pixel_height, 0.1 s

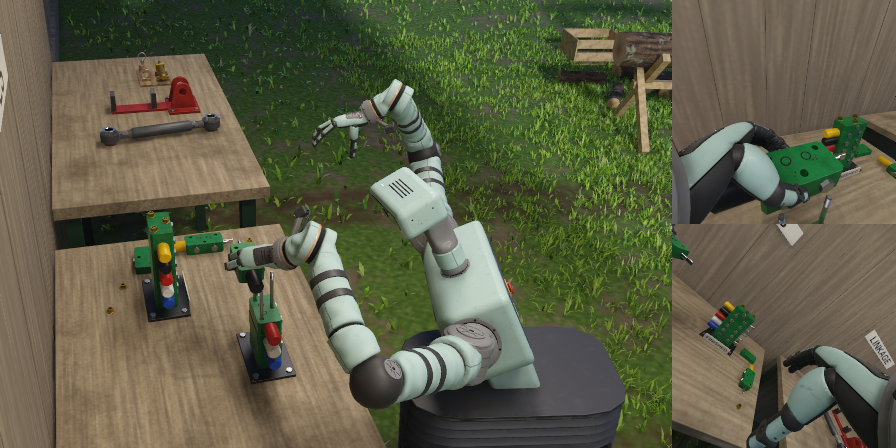R 29 837 1799, -33 94 -1, -94 -33 -3, 81, tips 12 -11 103, 20 89 104, 6 90 106. L -144 885 1342, -24 67 70, 95 1 32, 46, tips 12 -9 105, 19 -68 105, 4 -68 105. Base. Camera 1157, 2 51 86, 100 -4 0

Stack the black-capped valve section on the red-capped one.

R333147321500500500500t500500500i500499500m500500499 L259257276499502499485t506466491i500518497m500517495 B500500500
